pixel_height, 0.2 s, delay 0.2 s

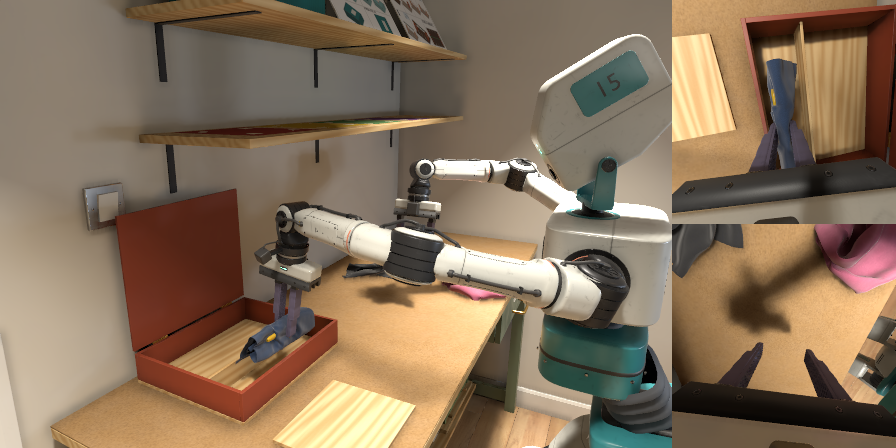R 221 448 1363, -12 97 -21, 87 -1 -50, 77. L -116 485 979, -12 99 7, -86 -14 49, 22. Base. Camera 596, 0 25 97, 100 1 0

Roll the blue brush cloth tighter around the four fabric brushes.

R411256148 L303311143502500502495 B500500500
